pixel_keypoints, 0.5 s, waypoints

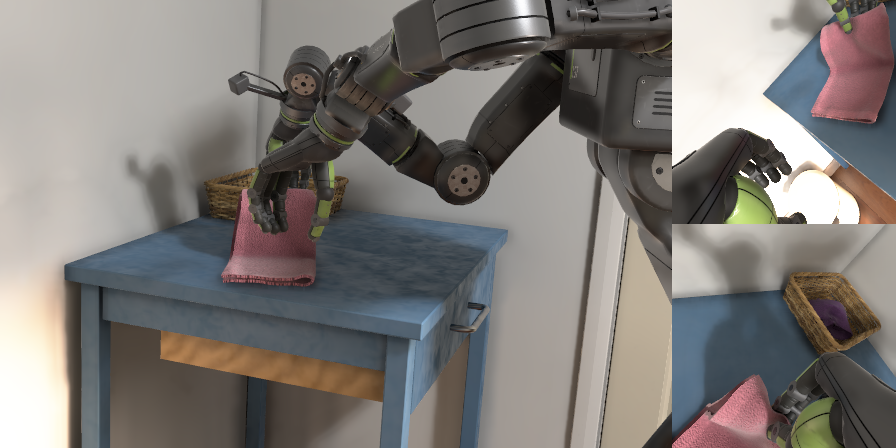R -99 -47 1478, -9 99 7, -22 -9 97, 2, tips 15 33 124, 22 49 125, 4 49 126, -13 47 122, -28 49 110. L -50 3 1157, -7 98 21, 81 18 -56, 40, tips 15 -19 124, 21 -74 125, 4 -74 125, -12 -75 122, -27 -76 109. Base. Camera 1174, 6 -98 -21

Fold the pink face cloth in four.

R446349492440459493439458489t507546474i496474486m501486492r500500500l500500500 L466364501480509499441495502t500500500i500499500m500500500l500500500 B500500500
